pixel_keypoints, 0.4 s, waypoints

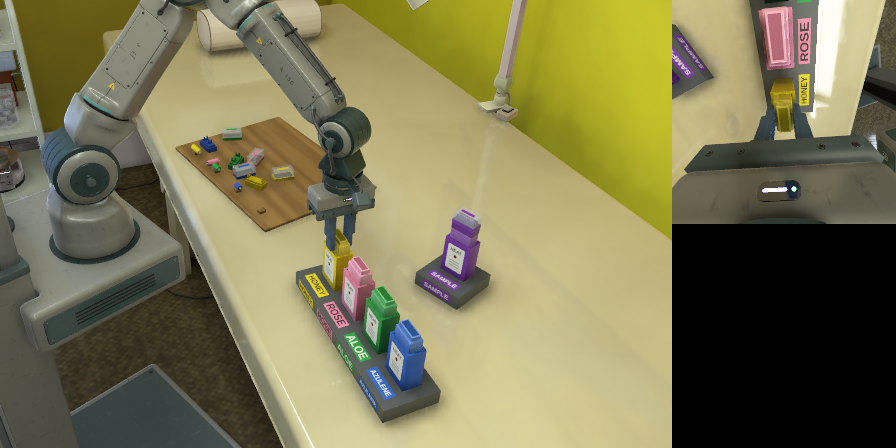R 6 31 1246, -4 81 59, -90 22 -37, 23. Base. Camera 886, 4 -81 -59

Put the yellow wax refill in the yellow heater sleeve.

R505441500517518502488529497 B500500500
